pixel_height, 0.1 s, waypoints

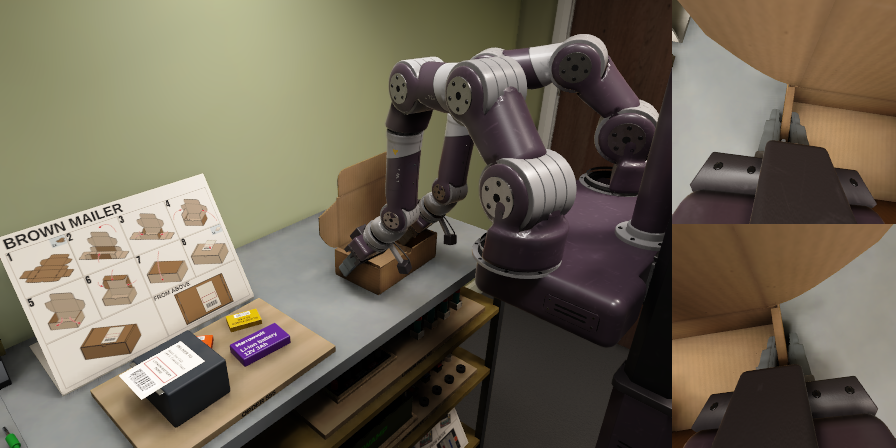R 168 657 1196, -37 81 46, 69 -10 72, 17. L 14 646 1034, -47 80 37, 69 8 72, 15. Base. Camera 682, -1 46 89, 100 3 0

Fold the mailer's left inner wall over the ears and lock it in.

R405239017504500500498 L347270026497500503498 B500500500
